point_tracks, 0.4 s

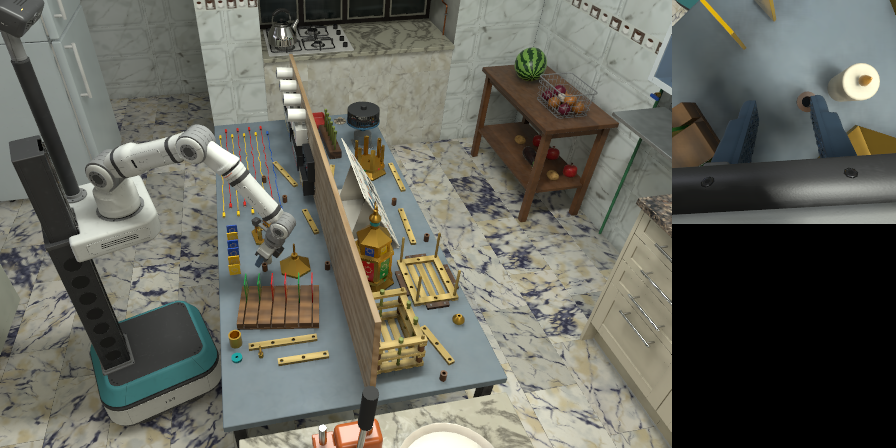R -265 127 1862, -41 55 73, 45 -57 69, 42. Base. Camera 1369, 0 -77 -64
0: (271.9, 240.8, 1.775)
1: (256.5, 263.9, 1.841)
2: (265.9, 253.2, 1.884)
base: (0.000, 0.000, 0.000)

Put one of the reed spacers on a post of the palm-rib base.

0: (269.7, 242.2, 1.773)
1: (255.2, 261.9, 1.852)
2: (268.2, 253.1, 1.887)
